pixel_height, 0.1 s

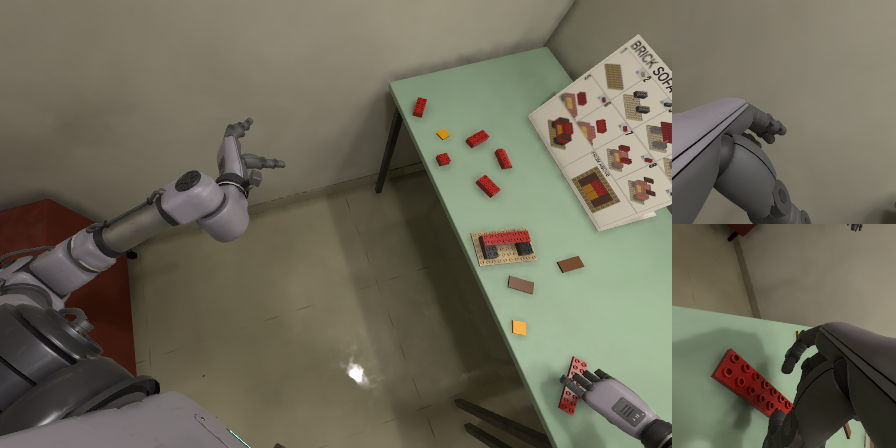R 566 807 -86, 18 92 35, -79 -7 61, 25, tips 16 19 109, 23 74 110, 5 43 74, -11 40 66, -27 38 59. L -163 585 419, 51 56 66, 65 25 -72, 96, tips 15 12 123, 26 -106 124, 5 -106 125, -16 -106 122, -40 -102 103. Base. Camera 832, 0 93 36, 100 0 0

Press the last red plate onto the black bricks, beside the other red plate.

R573383005500500500501t500500500i500500501m500500500r500500499l500500500 L263144247t500500500i500500500m500500500l500500500 B500500500
